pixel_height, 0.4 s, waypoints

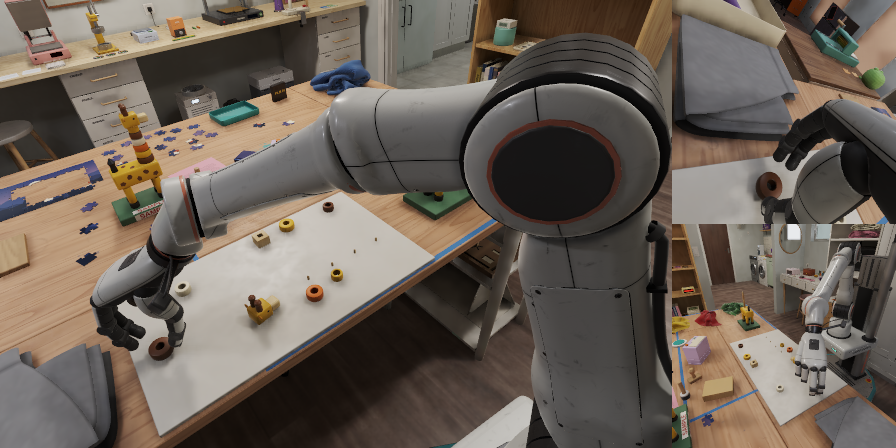R -346 536 393, -4 100 0, -100 -4 8, 49, tips 22 31 176, 34 102 178, 9 102 178, -14 57 94, -31 56 85. Base. Camera 586, -4 63 78, 100 7 0

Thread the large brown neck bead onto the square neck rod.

R157343030500500500501t500500500i500500500m500500500r500500500l500500500 B500500500
